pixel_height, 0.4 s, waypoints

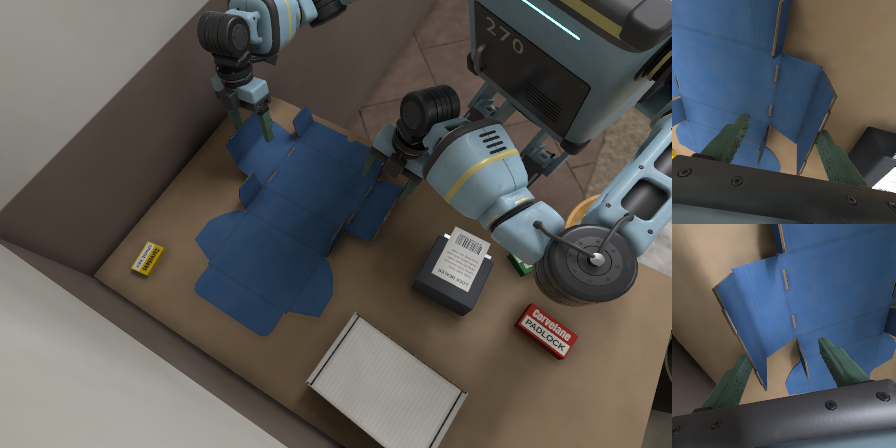R -216 694 528, 4 96 -28, 84 -18 -51, 81. L 69 695 388, -27 96 -8, 82 19 -54, 80. Base. Camera 818, -4 92 39, 100 5 0

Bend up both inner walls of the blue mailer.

R272134144493498488499 L360164143507502511499 B500500500
